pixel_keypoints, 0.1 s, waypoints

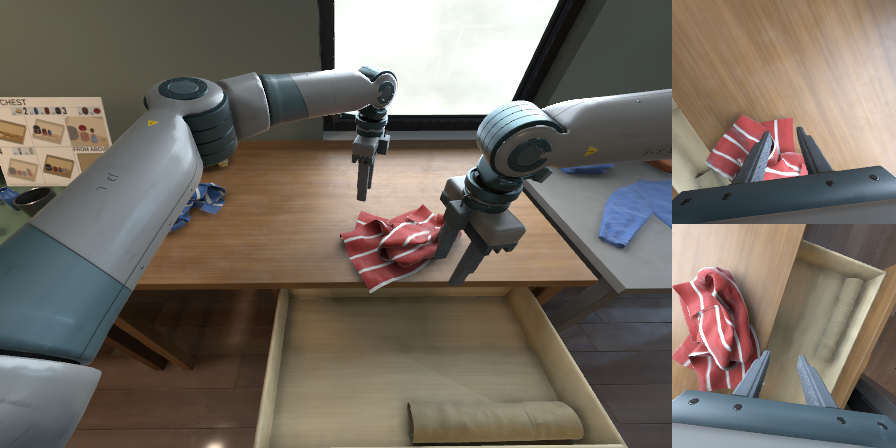R 217 81 485, 1 70 71, 19 70 -69, 50. L 78 -93 688, 0 70 71, 32 -67 67, 47. Base. Head 0 45. Camera 1330, 0 -70 -71

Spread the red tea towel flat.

R598490550574534540589575545 L531397510530444509525466509 B500500500 E500495
